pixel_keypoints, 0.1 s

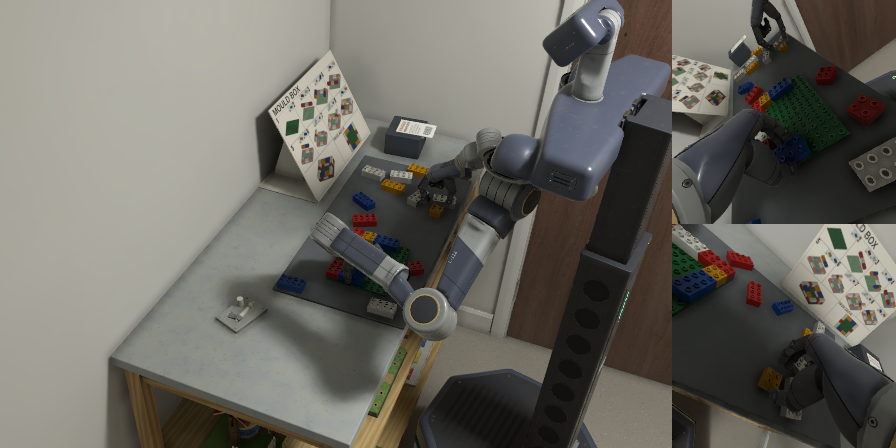R 278 -63 2068, -3 79 62, -91 -27 30, 39, tips 15 20 125, 24 74 125, 6 73 125, -10 40 66, -22 40 59. L 40 121 1844, -2 79 62, -38 57 -73, 27, tips 15 -25 124, 24 -67 125, 6 -67 125, -10 -43 56, -22 -41 51. Base. Camera 1269, 3 -79 -62

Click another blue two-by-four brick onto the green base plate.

R604410500608468501590461499t500500500i500499499m500500500r500500499l500500500 L517514500511581498519561501t500502500i500497500m500497500r500501500l500500500 B500500500
